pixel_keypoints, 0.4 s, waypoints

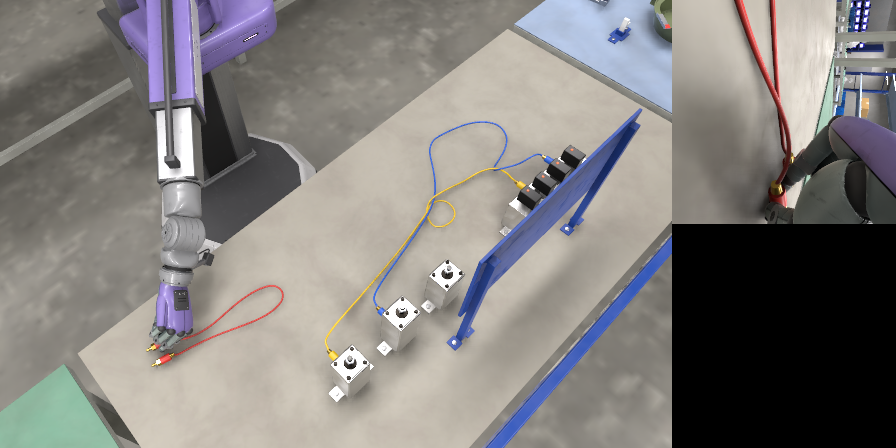R -356 238 1094, -62 68 41, 50 73 -46, 0, tips 14 38 121, 16 62 122, 7 33 78, -8 29 69, -17 30 59. Base. Camera 1053, -4 -52 -85

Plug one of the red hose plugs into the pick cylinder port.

R355603479324656478328668478t503522490i504477492m500498493r500500495l500501498
